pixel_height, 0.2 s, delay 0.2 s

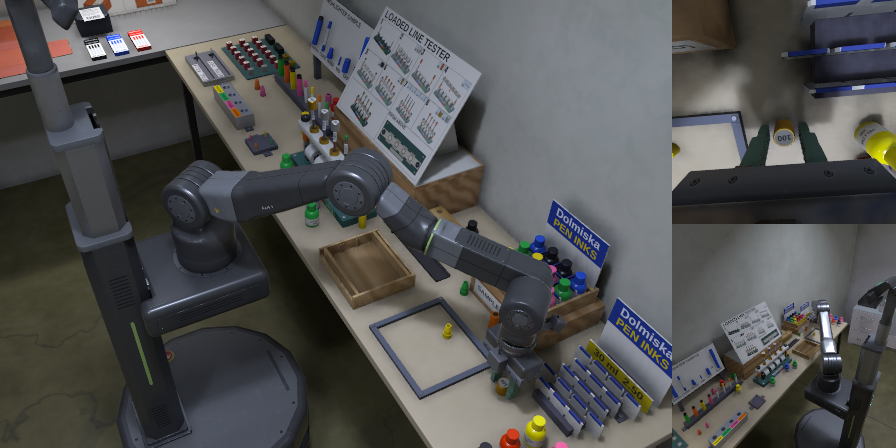R 320 1068 759, 0 100 0, 45 0 -89, 37. Base. Camera 1088, 0 65 76, 100 1 0

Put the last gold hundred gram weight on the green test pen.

R503383020500500500482 B500500500
